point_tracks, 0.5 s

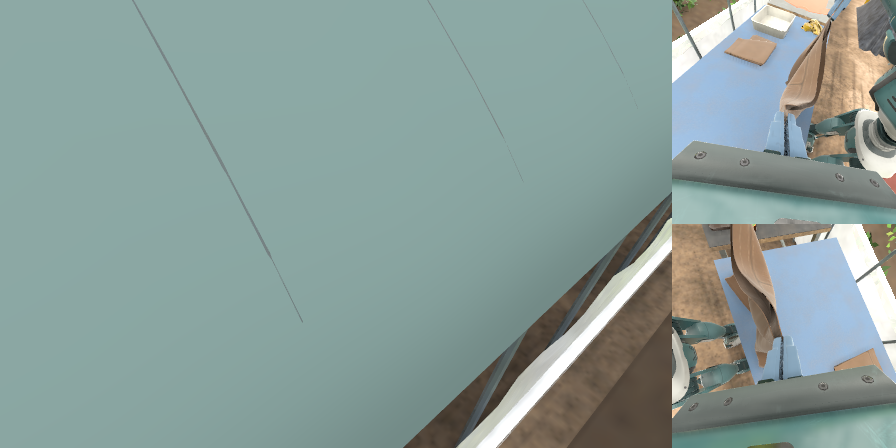R 91 -432 1470, 55 59 59, 49 35 -80, 2. L 358 -531 1629, -54 84 -11, -76 -42 49, 3. Base. Camera 1065, 2 -75 -66
0: (342.8, 71.6, 1.399)
1: (359.4, 99.0, 1.478)
2: (362.8, 99.7, 1.461)
10: (443.1, 61.3, 1.642)
11: (424.8, 85.2, 1.635)
12: (430.0, 86.8, 1.623)
base: (0.000, 0.000, 0.000)

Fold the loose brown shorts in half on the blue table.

0: (350.7, 86.3, 1.405)
1: (366.7, 114.5, 1.478)
2: (369.8, 115.0, 1.462)
10: (446.7, 71.3, 1.646)
11: (430.5, 96.1, 1.635)
12: (435.2, 97.4, 1.626)
